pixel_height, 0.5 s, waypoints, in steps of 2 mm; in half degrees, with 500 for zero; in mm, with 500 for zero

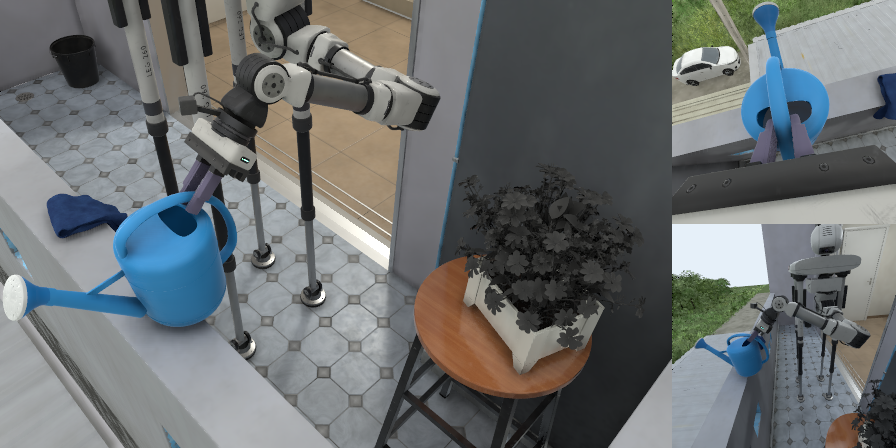R -229 610 705, -53 70 -48, -67 0 74, 20. Camera 1727, 0 68 73, 100 0 0

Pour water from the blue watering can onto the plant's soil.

R199162590498486501480
